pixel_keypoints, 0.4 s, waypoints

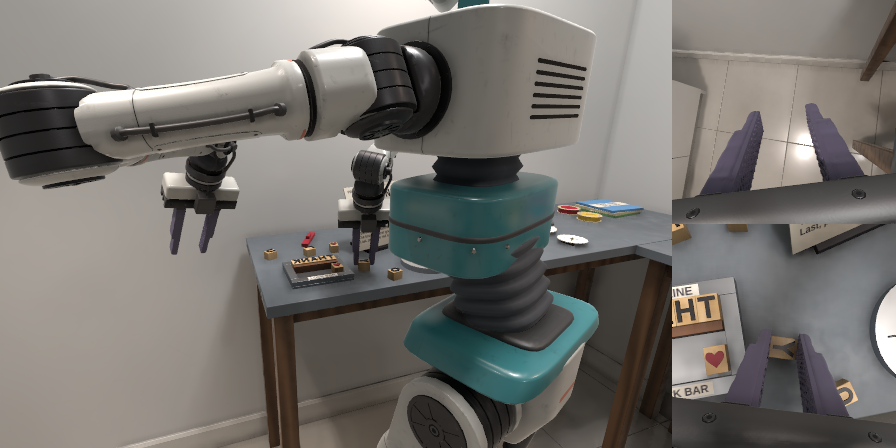R 69 84 895, 0 77 64, 100 -2 2, 27. L -306 46 759, -38 75 54, 81 -1 58, 46. Base. Camera 1174, -1 -96 -29

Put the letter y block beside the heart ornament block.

R529470492518532485534530490 L363464500 B500500500
